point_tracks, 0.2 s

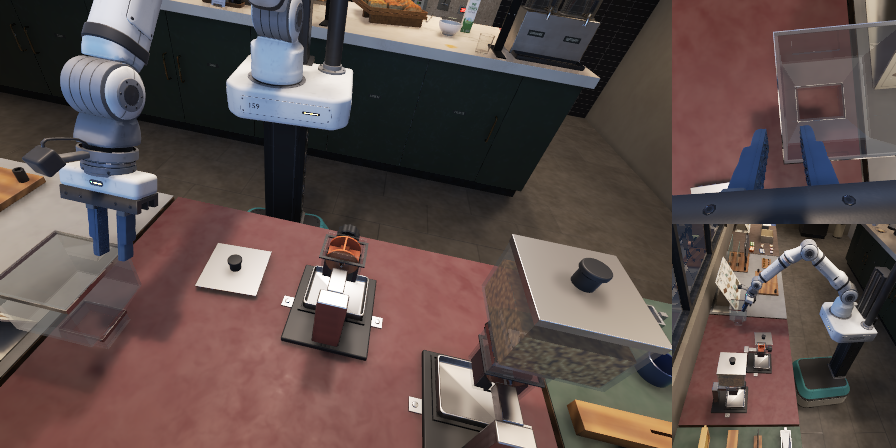R -330 37 502, -18 92 34, -98 -21 6, 28. Camera 577, 12 -74 -66
0: (108.7, 168.8, 0.461)
1: (127.7, 251.2, 0.501)
2: (97.7, 244.4, 0.503)

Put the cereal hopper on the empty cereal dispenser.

0: (109.3, 181.7, 0.467)
1: (127.7, 262.2, 0.506)
2: (98.1, 255.3, 0.509)
